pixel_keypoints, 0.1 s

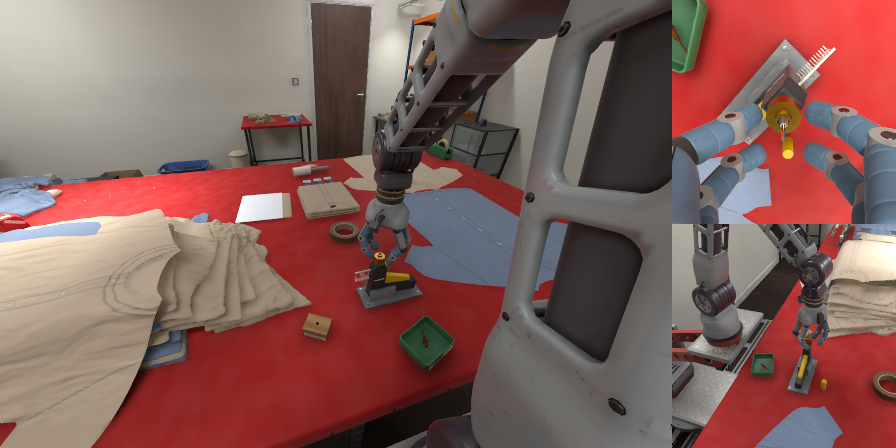R 116 70 577, 1 83 55, -87 -26 41, 31, tips 18 -23 146, 18 24 146, -18 23 147, -18 -23 146. Base. Camera 527, 0 -83 -55

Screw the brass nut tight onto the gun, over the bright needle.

R547477503550539522533540484t500500500i500499500m500500499r500500500 B500500500
